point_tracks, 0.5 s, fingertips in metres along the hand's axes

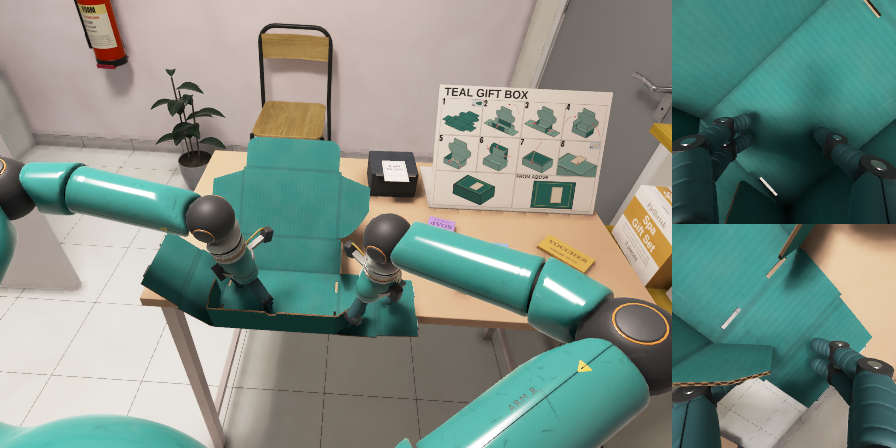R 68 155 786, -3 57 82, 73 -54 41, 56, tips 0 -38 146, 12 36 147, -12 35 147. L -159 132 821, 13 60 79, 67 53 -51, 64, tips 0 41 146, 12 -40 147, -12 -41 147. Base. Camera 667, 4 -75 -66
0: (378.3, 275.6, 0.688)
1: (356.6, 318.6, 0.771)
2: (385.0, 293.3, 0.802)
3 thumb: (0.000, -0.038, 0.146)
4 index: (0.012, 0.036, 0.147)
5 middle: (-0.012, 0.035, 0.147)
10: (234.2, 257.7, 0.726)
11: (266.4, 303.7, 0.799)
12: (242.0, 277.4, 0.843)
13 thumb: (0.000, 0.041, 0.146)
14 index: (0.012, -0.040, 0.147)
15 middle: (-0.012, -0.041, 0.147)
base: (0.000, 0.000, 0.000)

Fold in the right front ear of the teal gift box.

0: (369.5, 263.2, 0.704)
1: (342.9, 301.2, 0.785)
2: (357.1, 294.4, 0.803)
3 thumb: (0.000, -0.013, 0.140)
4 index: (0.012, 0.015, 0.143)
5 middle: (-0.012, 0.015, 0.143)
10: (236.3, 264.4, 0.739)
11: (267.6, 310.0, 0.811)
12: (242.5, 282.7, 0.855)
13 thumb: (0.000, 0.046, 0.147)
14 index: (0.012, -0.039, 0.147)
15 middle: (-0.012, -0.037, 0.148)
